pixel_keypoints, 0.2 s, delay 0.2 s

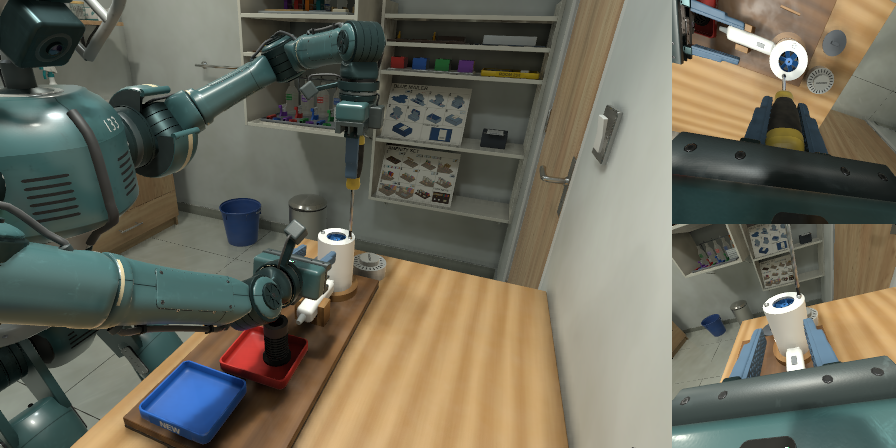R -36 55 705, 35 -23 91, 93 19 -31, 46. L 32 -101 723, -4 90 43, 26 -41 88, 29. Base. Camera 508, 3 -90 -43

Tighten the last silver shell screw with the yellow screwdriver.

R448580500 L521315502526415480508418523 B500500500
